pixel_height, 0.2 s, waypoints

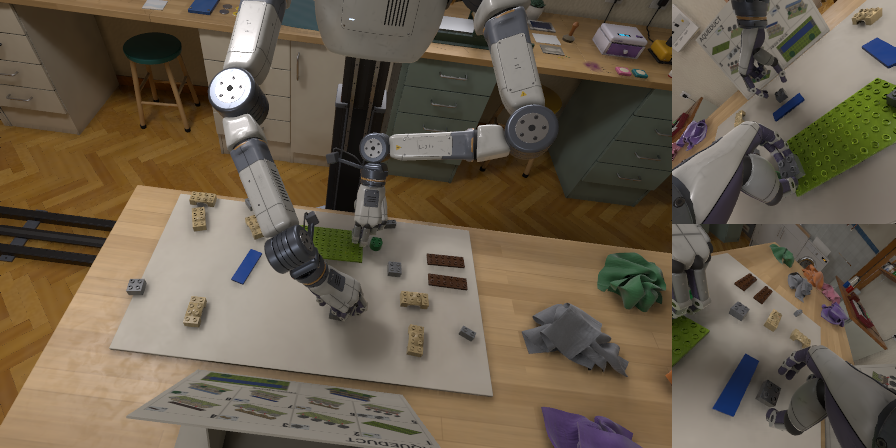R 73 792 413, -1 100 0, 98 1 -18, 51, tips 15 14 124, 24 79 125, 7 80 126, -10 40 66, -21 39 60. L 129 802 620, 1 100 0, 6 0 100, 26, tips 15 -25 124, 24 -65 126, 6 -65 125, -10 -43 56, -22 -42 51. Base. Camera 851, 7 78 63, 100 -9 0

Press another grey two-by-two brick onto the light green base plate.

R336309033500501500486t500506500i500492500m500492500r500500500l501500499 L357235039500502502486t502470490i498515495m499514494r500500500l501501501 B500500500
